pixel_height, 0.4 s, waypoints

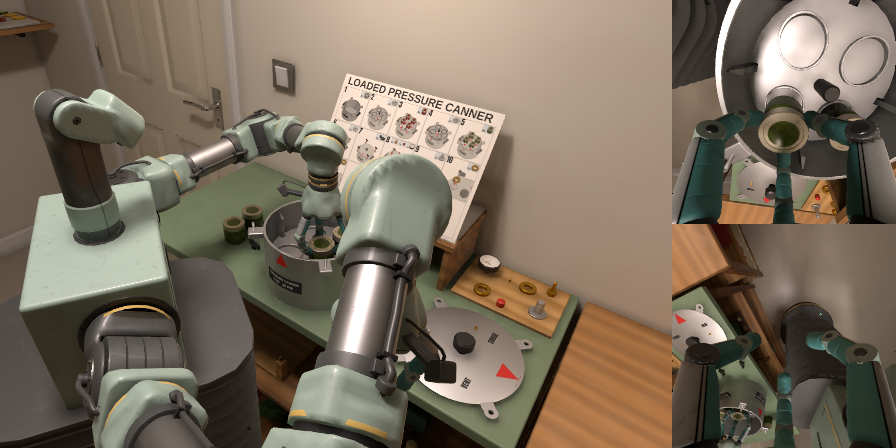R 56 444 330, 0 100 0, -100 0 -3, 59, tips 0 -38 146, 32 19 146, -32 19 146. L -7 619 809, 0 100 0, -15 0 99, 50, tips 0 32 145, 29 -17 146, -29 -17 146. Base. Camera 771, 2 57 82, 100 -4 0

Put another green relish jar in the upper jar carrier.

R369378328500500500501t500500500i500500500m500500500 L319251129499501500486t500470486i462522476m538522477 B500500500
